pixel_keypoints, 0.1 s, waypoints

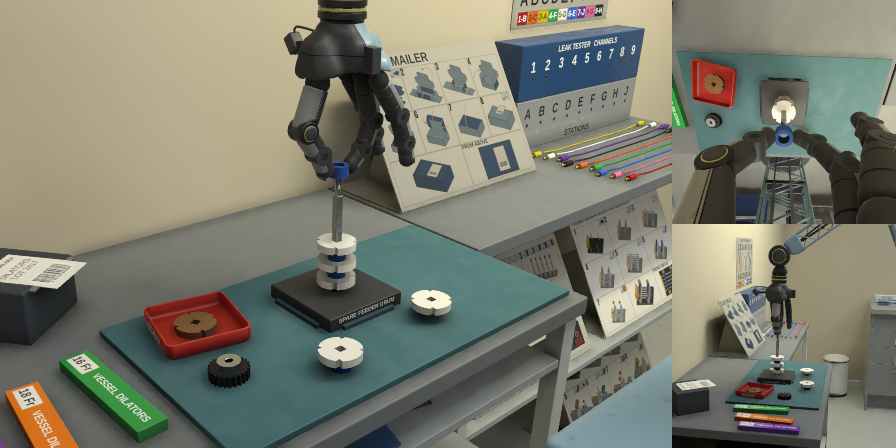R 4 -84 961, -2 92 38, 77 -23 60, 20, tips 0 -23 175, 30 96 176, 0 20 178, -30 94 176. Camera 505, 2 -92 -38

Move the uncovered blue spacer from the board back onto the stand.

R504292510494430513509425505t500511496i500500500m500484494r500500500
